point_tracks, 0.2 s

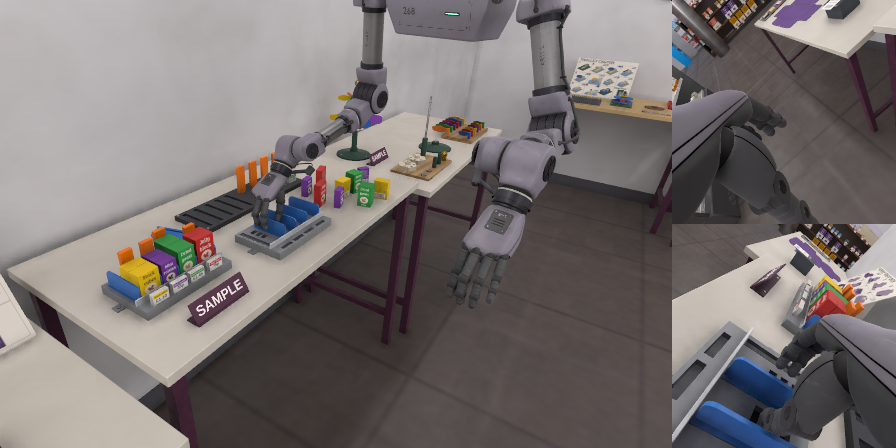R -191 -9 1261, -8 91 41, -54 31 -78, 46, tips 15 16 124, 23 77 126, 5 77 125, -11 40 66, -27 38 59. L 240 99 765, -4 88 47, 66 -33 67, 96, tips 15 12 123, 26 -105 124, 5 -106 125, -16 -106 122, -40 -102 103. Base. Camera 660, 4 -88 -47
0: (270.1, 180.8, 1.212)
1: (276.8, 216.5, 1.287)
2: (261.8, 223.3, 1.235)
3: (0.015, 0.016, 0.124)
4: (0.023, 0.077, 0.126)
5: (0.005, 0.077, 0.125)
6: (-0.011, 0.040, 0.066)
7: (-0.027, 0.038, 0.059)
10: (484.6, 218.8, 0.708)
11: (484.6, 265.7, 0.804)
12: (455.0, 293.1, 0.726)
13: (0.015, 0.012, 0.123)
14: (0.026, -0.105, 0.124)
15: (0.005, -0.106, 0.125)
16: (-0.016, -0.106, 0.122)
17: (-0.040, -0.102, 0.103)
base: (0.000, 0.000, 0.000)

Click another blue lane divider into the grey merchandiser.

0: (269.5, 168.5, 1.205)
1: (277.1, 205.0, 1.281)
2: (260.3, 211.2, 1.230)
3: (0.015, 0.014, 0.125)
4: (0.023, 0.077, 0.125)
5: (0.005, 0.078, 0.125)
10: (484.6, 218.8, 0.709)
11: (484.7, 265.6, 0.805)
12: (455.1, 293.1, 0.727)
